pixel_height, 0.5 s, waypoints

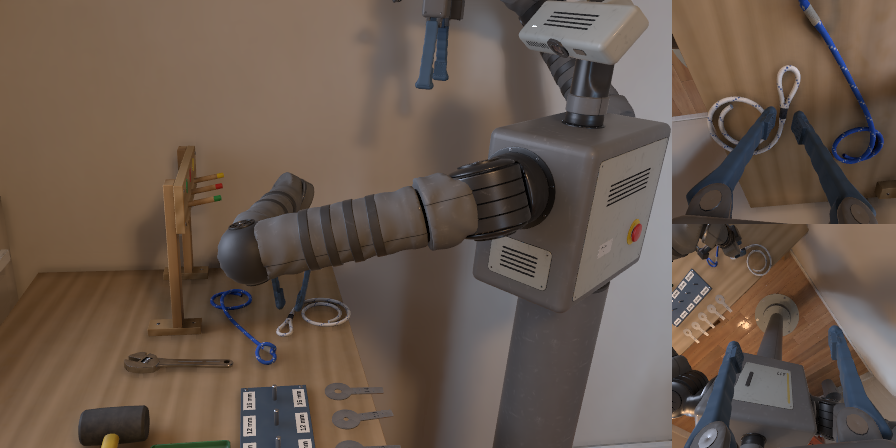R 201 167 1233, 0 100 0, 37 0 93, 124. L -77 657 1177, 0 100 0, -99 0 17, 24. Camera 704, 1 37 93, 100 -4 0

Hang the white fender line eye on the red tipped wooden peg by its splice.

R432078537 L288315012500497500500
